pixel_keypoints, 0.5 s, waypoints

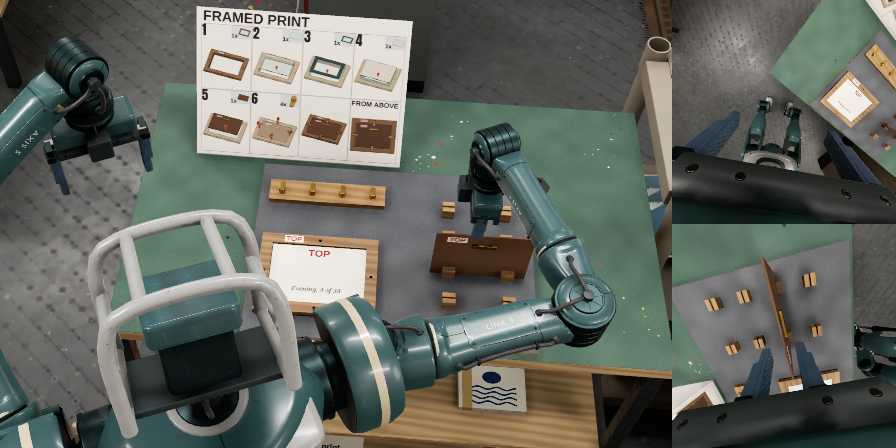R 248 -1 1638, -2 59 81, -7 80 -59, 30. L -330 -73 1340, -2 59 81, 93 -29 24, 110. Base. Camera 1484, 2 -59 -80

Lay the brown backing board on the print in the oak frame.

R646454520636499518637533519 B500500500
